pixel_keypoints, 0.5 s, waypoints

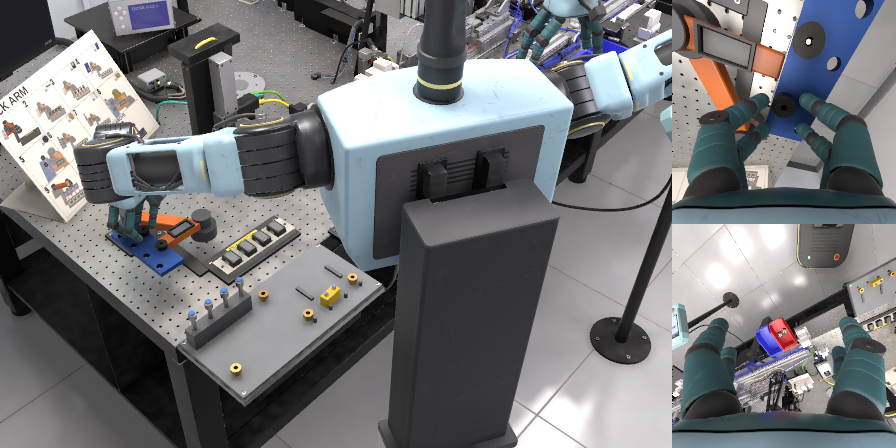R 399 -305 1365, 0 75 66, -95 20 -22, 112, tips 19 -66 131, 19 66 131, -19 66 131, -19 -66 131. L -413 7 1594, 1 75 66, -41 61 -68, 30, tips 19 23 131, 19 -23 131, -19 -23 132, -19 22 131. Base. Camera 1180, 0 -75 -67

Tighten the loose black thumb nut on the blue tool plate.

R735150500754236500688252500 L288437499297511504301499494t499486497i500520494m500520494r500482495 B500500500
